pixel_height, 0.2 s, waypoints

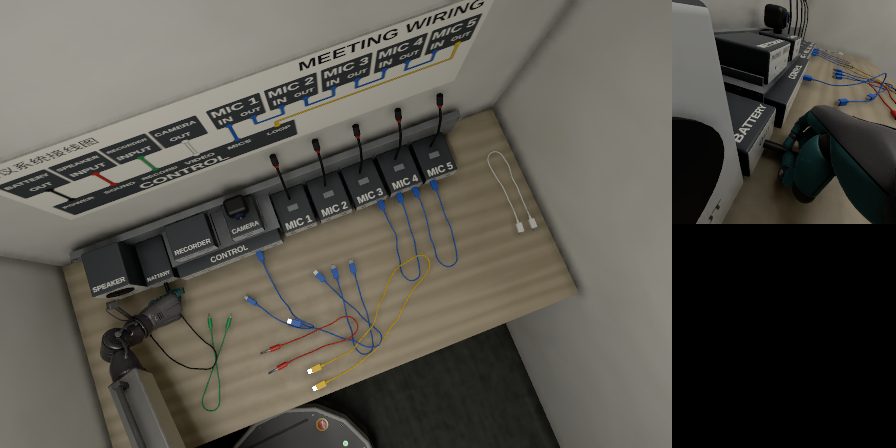R -481 1396 58, -15 89 44, 94 -1 34, 0, tips 12 40 101, 20 55 102, 7 32 69, -8 29 64, -17 31 56. Base. Camera 1404, 0 98 18, 100 0 0

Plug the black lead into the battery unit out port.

R169291008500500500500t509520488i505483487m500500500r500499499l501500501 B500500500
